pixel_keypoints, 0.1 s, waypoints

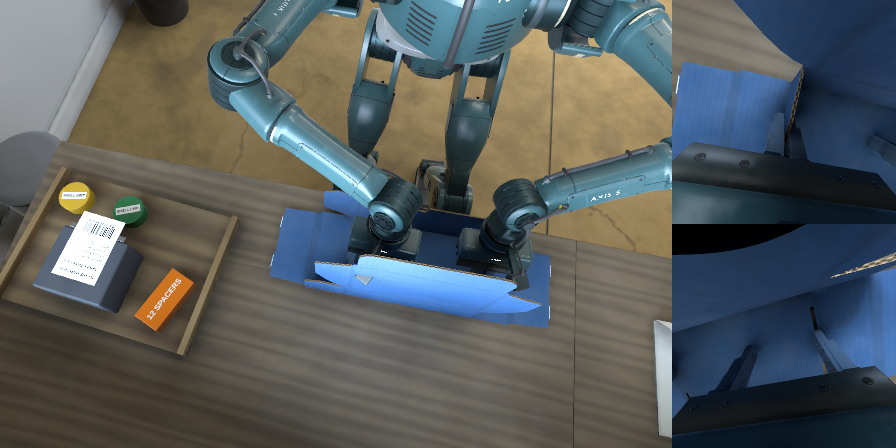R 73 75 843, -6 49 87, -97 -23 6, 79. L 250 110 832, -9 66 75, -98 -18 5, 3. Base. Camera 828, 2 -36 -93

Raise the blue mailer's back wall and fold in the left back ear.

R547518506563573506511554505 L657533516627589517641593517 B500500500
